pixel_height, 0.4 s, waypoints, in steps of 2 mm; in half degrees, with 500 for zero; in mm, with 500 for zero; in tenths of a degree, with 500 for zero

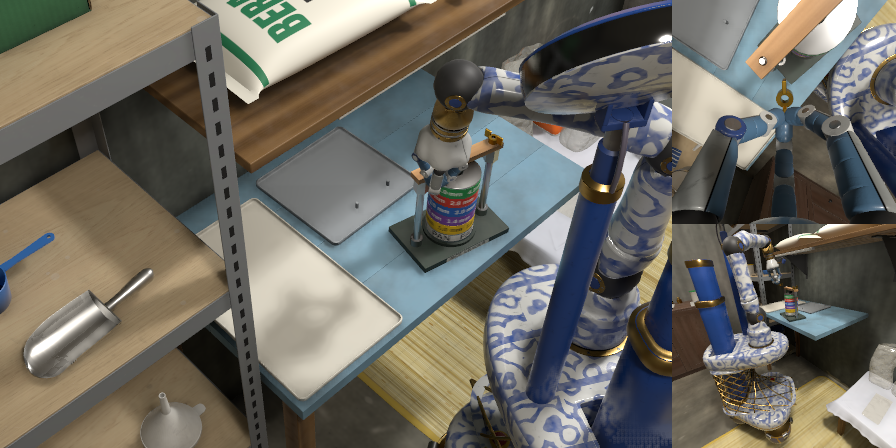R 166 1090 1086, -5 98 18, 74 16 -65, 0, tips 0 -7 146, 8 4 146, -4 2 145. Base. Camera 2091, 0 74 67, 100 0 0

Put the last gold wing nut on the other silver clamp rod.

R431166504500495498510t501515490i481484484m514494491
